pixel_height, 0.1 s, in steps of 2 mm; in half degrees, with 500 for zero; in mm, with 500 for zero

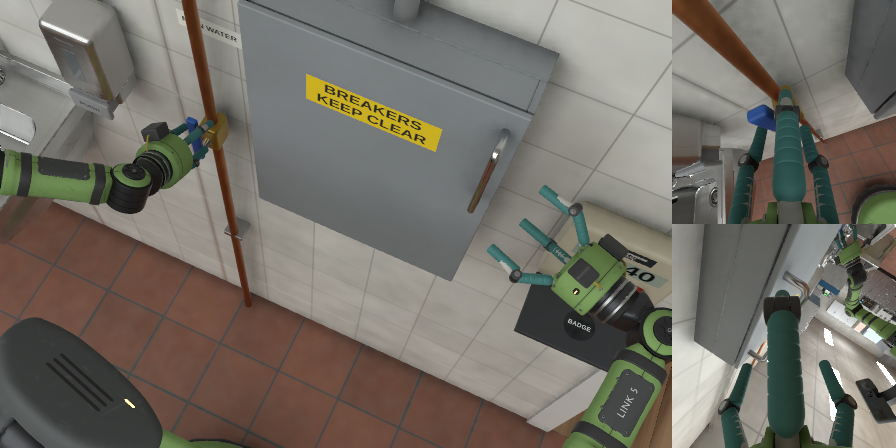R 278 929 436, -71 0 71, -35 87 -36, 102. L -204 1229 733, 35 55 76, 91 0 -42, 50. Camera 2350, 4 91 41, 100 -4 0

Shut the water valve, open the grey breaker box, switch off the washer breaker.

R516218711500500500500 L200132557500500499474
